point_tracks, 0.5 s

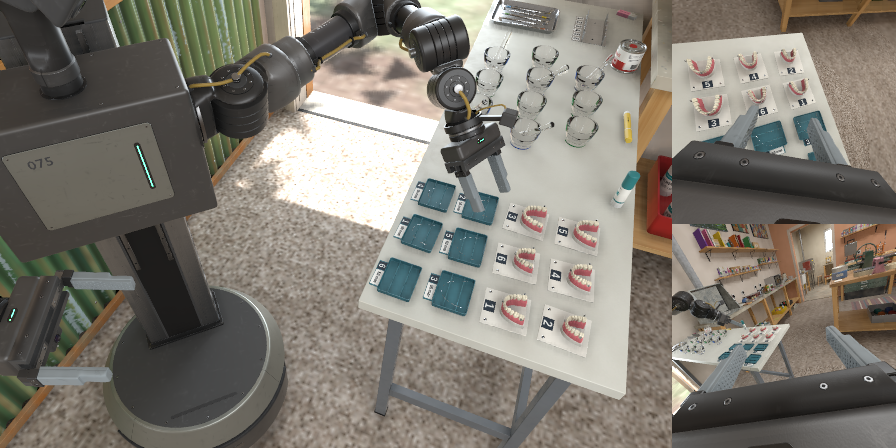R -271 124 622, 100 3 7, 2 79 -61, 110. L 284 -52 944, 41 88 26, -75 48 -45, 68. Camera 863, 0 -65 -76
0: (8.4, 323.4, 0.614)
1: (123.9, 279.1, 0.662)
2: (96.9, 377.3, 0.582)
10: (467.2, 134.5, 0.913)
11: (474.5, 205.7, 0.924)
12: (504.0, 183.8, 0.964)

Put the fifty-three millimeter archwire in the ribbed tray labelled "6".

10: (508.3, 171.9, 0.914)
11: (517.0, 237.0, 0.951)
12: (529.3, 210.8, 0.996)
